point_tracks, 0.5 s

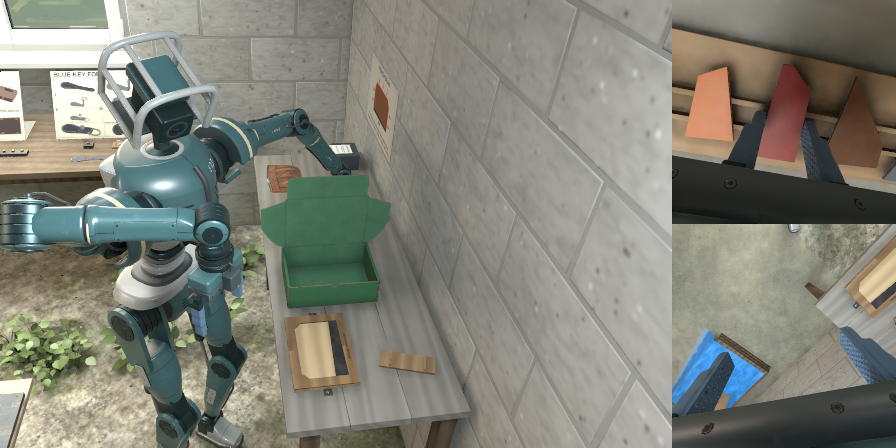R -229 168 1129, -6 80 59, 44 -51 74, 110. L 4 -17 2182, -7 80 59, 16 59 -79, 38. Base. Camera 2064, 6 -80 -59
0: (214.6, 261.7, 1.058)
1: (198.2, 329.9, 1.081)
2: (237.2, 288.7, 1.177)
10: (338.1, 192.1, 2.111)
11: (337.2, 223.0, 2.159)
12: (334.7, 214.1, 2.204)
base: (0.000, 0.000, 0.000)

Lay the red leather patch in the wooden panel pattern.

10: (338.8, 185.4, 2.092)
11: (337.7, 216.3, 2.143)
12: (335.4, 208.1, 2.184)
